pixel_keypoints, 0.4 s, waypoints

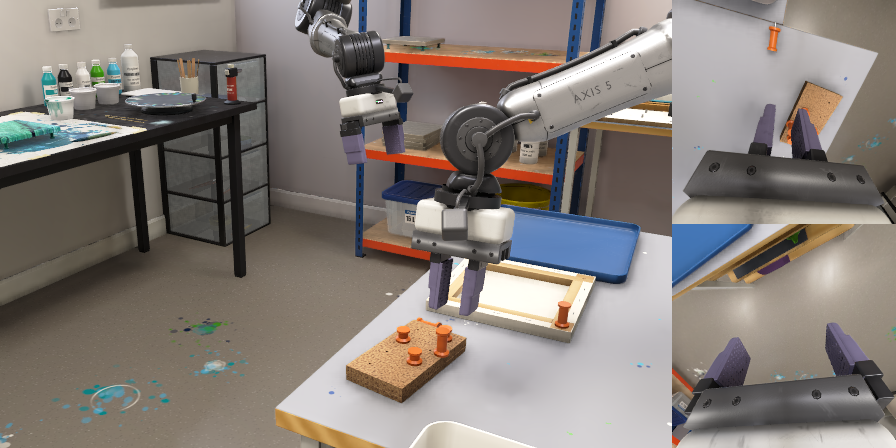R 72 -129 1251, 18 97 16, -69 24 -68, 94. L 129 81 760, -10 98 16, -89 -16 43, 23. Base. Camera 462, 0 -94 -34

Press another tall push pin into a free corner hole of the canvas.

R527291500 L633465467 B500500500
